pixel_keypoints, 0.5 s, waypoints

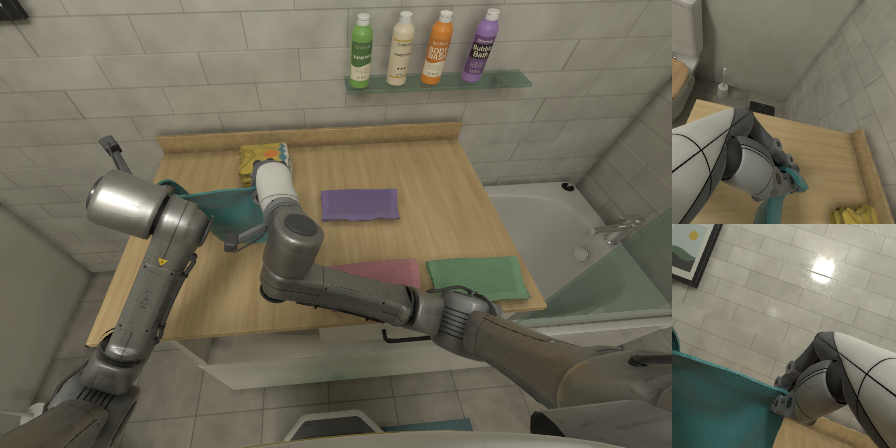R -160 -76 627, -38 1 93, -5 -100 -1, 0, tips 17 41 135, 26 55 136, 7 55 137, -11 51 132. L -355 -63 617, 12 -34 93, 87 -43 -26, 0, tips 17 -39 136, 26 -53 135, 6 -54 137, -11 -51 132. Base. Head -5 52. Camera 1594, 0 -61 -79

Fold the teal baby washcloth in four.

R434436511424456508424438508t502519493i497489496m499493497r500500500 L290486510332450507326461508t503479493i496510497m499506497r500500500 B500500500
